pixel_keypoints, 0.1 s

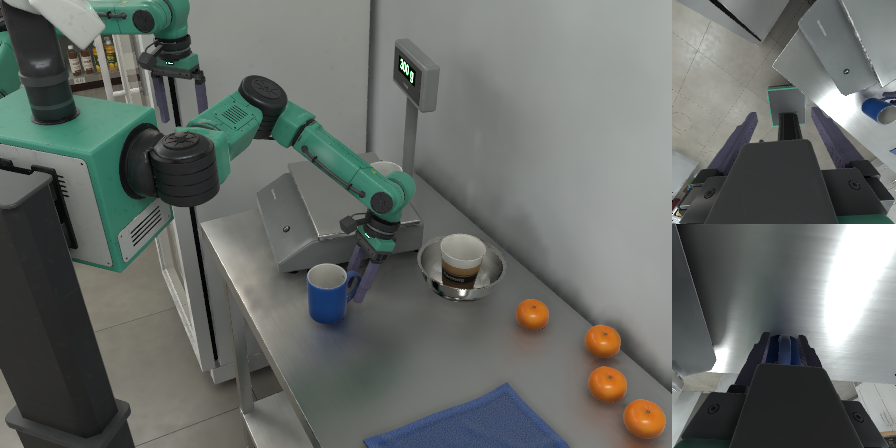R 35 132 1264, -33 85 40, 44 52 -74, 40. L -313 -216 1286, 0 82 58, 95 19 -26, 80. Camera 878, 0 -82 -58

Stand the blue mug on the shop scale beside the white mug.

R536524502509586502522612502 L340259500370348500328338500
